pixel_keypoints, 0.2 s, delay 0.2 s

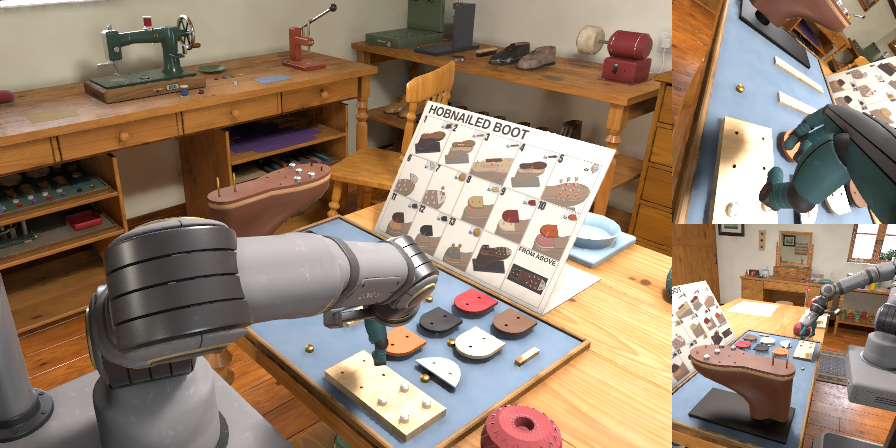R 54 175 862, 1 90 44, -7 -44 90, 13, tips 14 21 90, 14 58 91, 5 36 62. Base. Camera 609, -1 -90 -43

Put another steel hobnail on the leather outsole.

R548638480549762479545738480t500500500i500500500m500500500 B500500500
